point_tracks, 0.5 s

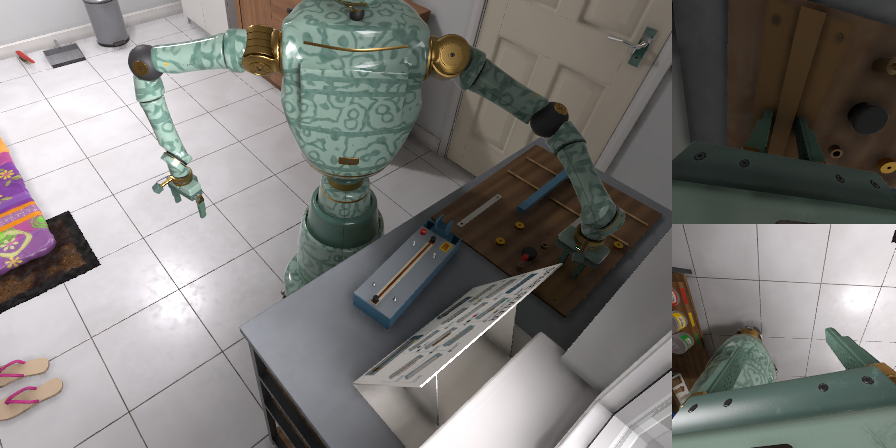R -493 -59 1553, -3 68 73, -82 -44 37, 110. L 626 124 1243, -3 68 73, -65 -57 50, 33. Base. Camera 1798, 3 -68 -73
0: (181.8, 178.8, 1.465)
1: (202.9, 213.8, 1.529)
2: (176.0, 197.4, 1.577)
10: (585.2, 239.7, 1.155)
11: (557.4, 262.6, 1.257)
12: (574.9, 274.7, 1.230)
base: (0.000, 0.000, 0.000)

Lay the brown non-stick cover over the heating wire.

0: (181.8, 178.8, 1.465)
1: (202.9, 213.7, 1.529)
2: (176.0, 197.4, 1.577)
10: (585.1, 240.0, 1.157)
11: (562.7, 266.6, 1.249)
12: (569.4, 271.2, 1.239)
